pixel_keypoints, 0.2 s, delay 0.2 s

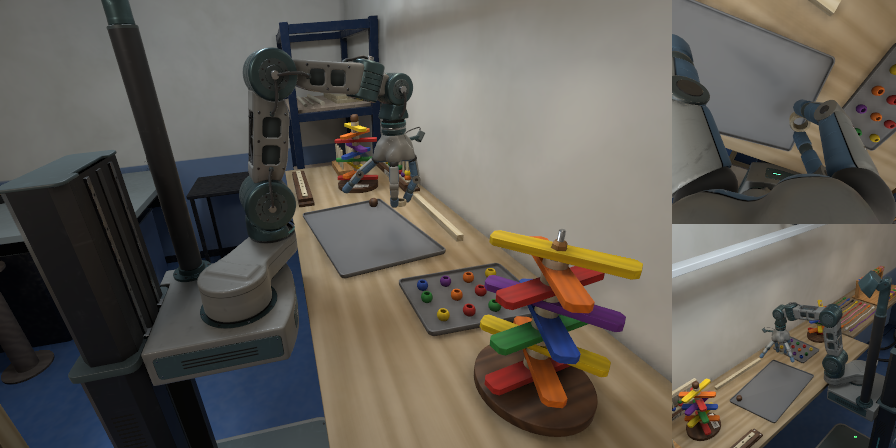R 153 -78 942, 8 90 42, -15 43 -89, 140, tips 0 -126 136, 31 0 164, 0 33 163, -126 0 136. Base. Camera 498, -8 -91 -42

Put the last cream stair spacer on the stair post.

R572378379571438390574472379t500501500i497500499m500497499r500500500 B500500500
